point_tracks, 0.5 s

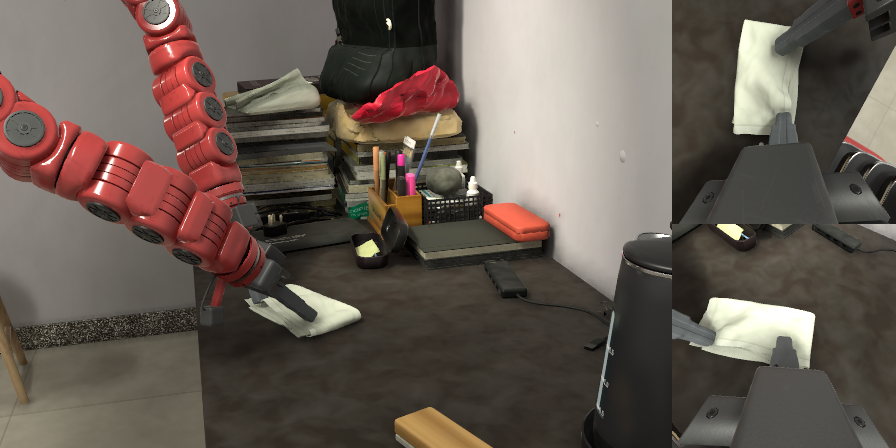R -42 126 1186, 55 51 66, 69 17 -70, 0. L -117 108 1268, 36 93 -10, -69 19 -70, 0. Camera 474, -5 -96 -28
0: (253.8, 271.7, 1.106)
1: (300.8, 309.9, 1.193)
2: (310.2, 313.4, 1.179)
10: (230.9, 220.5, 1.280)
11: (253.0, 295.4, 1.261)
12: (262.9, 292.1, 1.275)

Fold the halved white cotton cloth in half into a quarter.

0: (253.9, 271.6, 1.106)
1: (300.9, 309.8, 1.193)
2: (310.2, 313.3, 1.179)
10: (231.8, 222.6, 1.281)
11: (253.9, 297.5, 1.262)
12: (263.7, 294.2, 1.276)
